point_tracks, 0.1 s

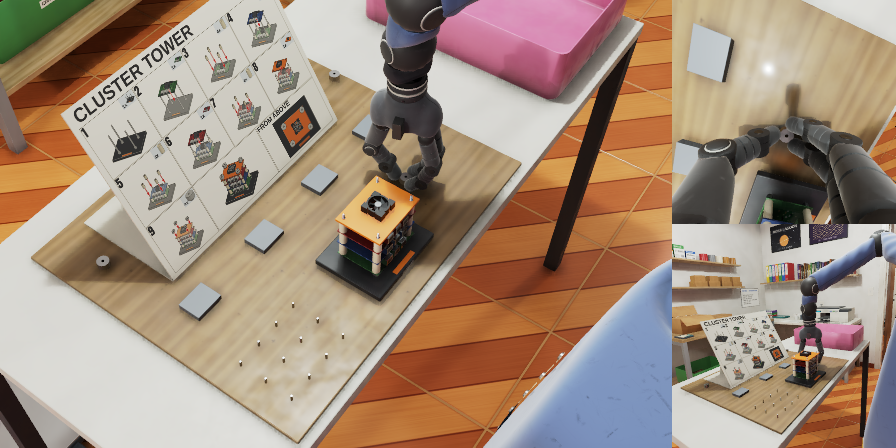R 111 -85 1418, 4 64 77, 94 24 -24, 7, tips 0 -16 176, 15 11 178, -15 16 178. Camera 1088, 0 -62 -78
0: (405.0, 117.4, 1.325)
1: (395.1, 169.2, 1.421)
2: (411.2, 173.0, 1.415)
3: (0.000, -0.016, 0.176)
4: (0.015, 0.011, 0.178)
5: (-0.015, 0.016, 0.178)

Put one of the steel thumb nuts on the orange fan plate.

0: (405.0, 115.8, 1.322)
1: (397.2, 168.4, 1.417)
2: (409.1, 171.1, 1.412)
3: (0.000, -0.011, 0.175)
4: (0.015, 0.008, 0.177)
5: (-0.015, 0.012, 0.177)
